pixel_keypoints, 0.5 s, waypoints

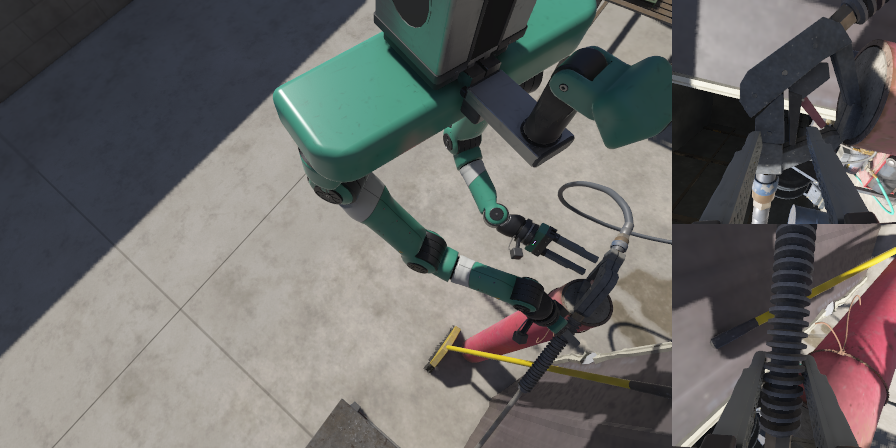R 584 283 972, 68 53 51, -30 -44 85, 34. L 628 101 968, 79 51 -33, -8 63 77, 44. Base. Camera 2241, -9 -39 -92

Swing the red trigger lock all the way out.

R709637504730670519724662489 L698534520739578504747563537 B500500500
